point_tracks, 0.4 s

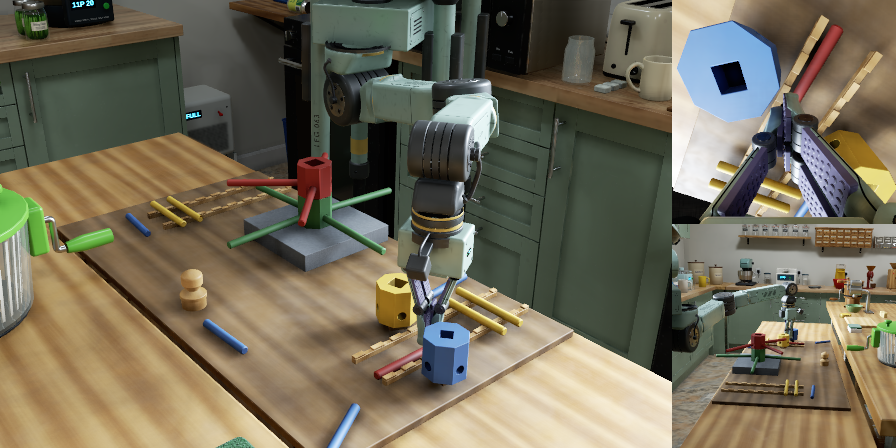R 125 136 1029, 0 90 43, -92 -17 36, 0. Base. Camera 621, -1 -90 -43
0: (434.8, 245.0, 0.978)
1: (437.5, 328.3, 1.025)
2: (422.9, 325.0, 1.033)
base: (0.000, 0.000, 0.000)

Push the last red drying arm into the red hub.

0: (433.7, 255.7, 0.984)
1: (436.5, 338.0, 1.032)
2: (421.8, 334.8, 1.039)
